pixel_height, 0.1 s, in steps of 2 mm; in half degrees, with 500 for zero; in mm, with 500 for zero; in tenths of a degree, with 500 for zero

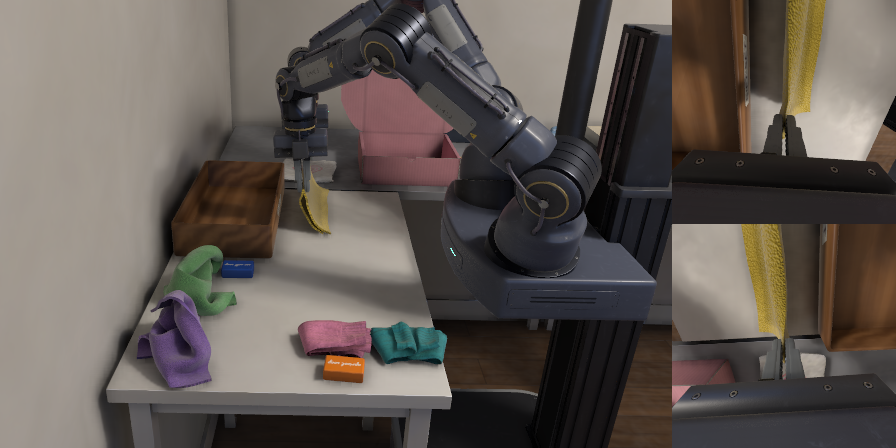R -55 496 1464, 7 100 0, -100 7 -1, 4. L -54 496 1252, 7 100 0, 100 -7 1, 4. Base. Camera 1371, 1 42 91, 100 -3 0

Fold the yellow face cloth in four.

R306145448500500508496 L302176449500500508496 B500500500
